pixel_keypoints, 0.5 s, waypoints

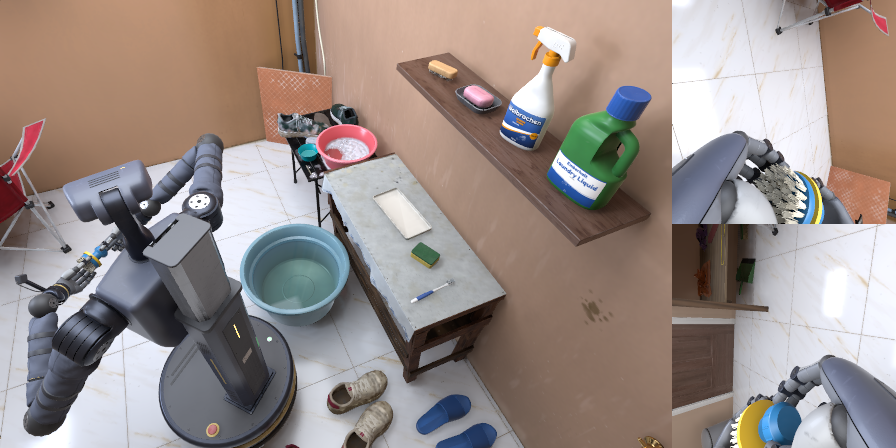R -833 90 1408, -44 68 -59, -57 29 76, 35, tips 12 22 124, 24 70 125, 7 75 126, -10 43 56, -22 42 51. L -860 131 1374, 43 -68 59, 59 -28 -76, 56, tips 17 -11 124, 21 -82 125, 4 -83 125, -13 -77 122, -27 -80 110. Base. Camera 1847, -1 -65 -76

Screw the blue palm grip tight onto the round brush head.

R291501499265533504266539495t507513498i498493499m499491498r500500500l501499500 L223595500254551504251557497t497495500i500499500m501503500r500500500l500500500 B500500500
